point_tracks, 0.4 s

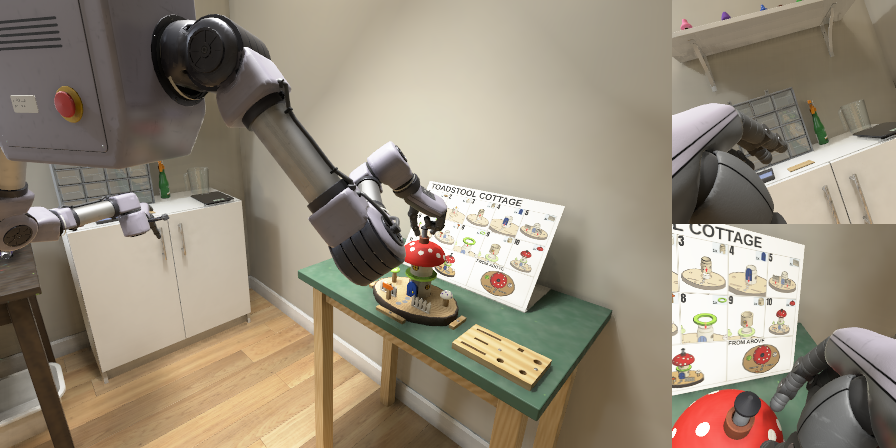R 228 19 910, 3 84 54, 100 0 -6, 13, tips 15 27 124, 22 66 125, 5 44 74, -11 40 66, -27 38 59. L -661 -5 1297, -8 43 90, 50 79 -34, 96, tips 15 12 123, 26 -105 124, 5 -106 125, -16 -106 122, -40 -102 103. Base. Camera 528, 1 -95 -33
0: (430.3, 188.2, 0.845)
1: (418.4, 230.5, 0.911)
2: (431.5, 230.5, 0.909)
3: (0.015, 0.027, 0.124)
4: (0.022, 0.066, 0.125)
5: (0.005, 0.044, 0.074)
6: (-0.011, 0.040, 0.066)
7: (-0.027, 0.038, 0.059)
10: (138.1, 205.7, 1.189)
11: (157.3, 234.5, 1.277)
12: (146.8, 209.1, 1.317)
13: (0.015, 0.012, 0.123)
14: (0.026, -0.105, 0.124)
15: (0.005, -0.106, 0.125)
16: (-0.016, -0.106, 0.122)
17: (-0.040, -0.102, 0.103)
base: (0.000, 0.000, 0.000)

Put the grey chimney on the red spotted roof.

0: (422.7, 163.0, 0.818)
1: (410.8, 208.4, 0.884)
2: (424.2, 208.5, 0.882)
4: (0.023, 0.066, 0.125)
6: (-0.012, 0.040, 0.065)
10: (138.2, 205.8, 1.189)
11: (157.4, 234.5, 1.277)
12: (146.8, 209.1, 1.316)
